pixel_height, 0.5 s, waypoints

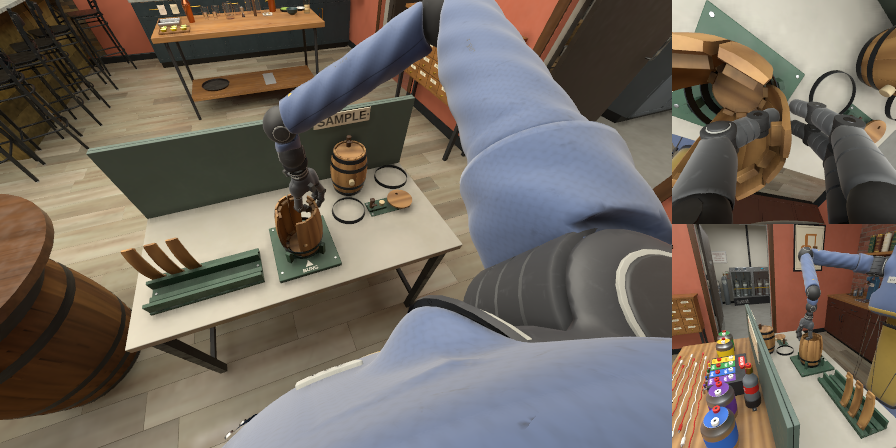R -91 693 638, 14 98 16, 65 -21 73, 11, tips 0 -17 176, 15 16 178, -15 16 178. Base. Camera 889, 0 79 62, 100 0 0

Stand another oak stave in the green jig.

R309202210500500500522t500490500i500511500m500510500 B500500500
